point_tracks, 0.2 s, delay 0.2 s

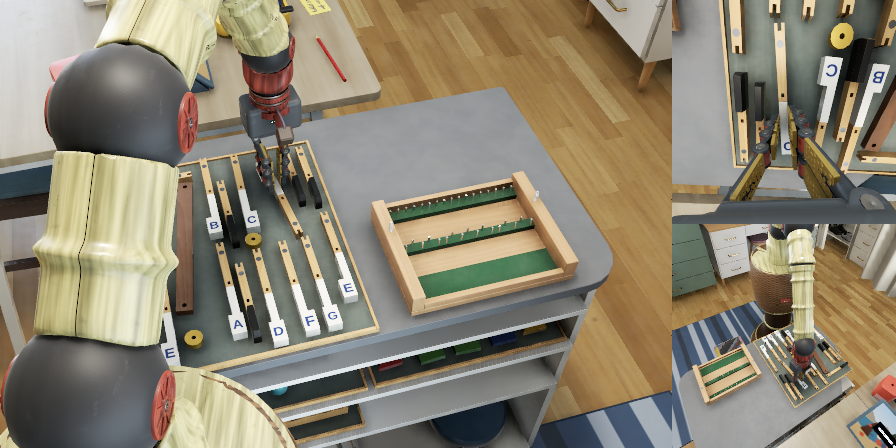R -107 -82 1400, -1 66 75, -93 27 -26, 12. Base. Camera 1754, 1 -66 -75
0: (270.5, 124.2, 1.310)
1: (282.2, 173.7, 1.404)
2: (265.1, 178.3, 1.396)
base: (0.000, 0.000, 0.000)

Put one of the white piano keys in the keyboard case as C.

0: (269.1, 104.3, 1.278)
1: (278.1, 157.2, 1.371)
2: (266.8, 160.1, 1.365)
